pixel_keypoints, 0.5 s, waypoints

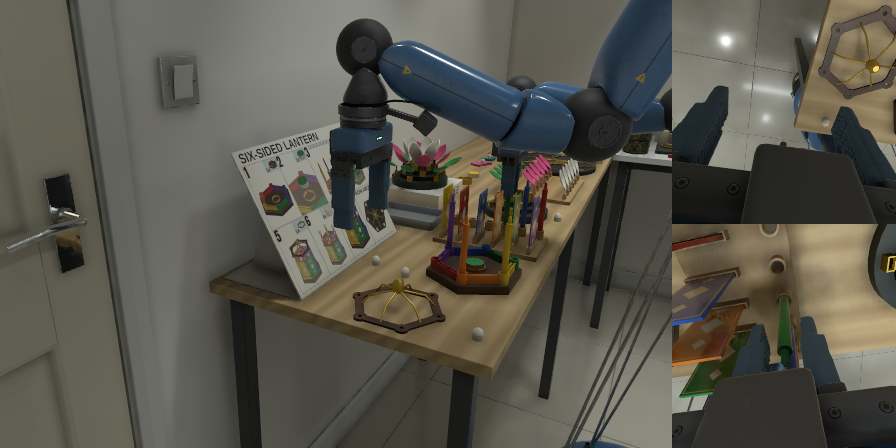R 409 -82 1307, 0 94 34, 51 -29 81, 30. L 37 -21 803, 0 94 34, 51 -29 81, 94. Base. Camera 489, 0 -94 -34

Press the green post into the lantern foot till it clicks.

R674399512666476511671468511 L526354501542462500505494500 B500499500
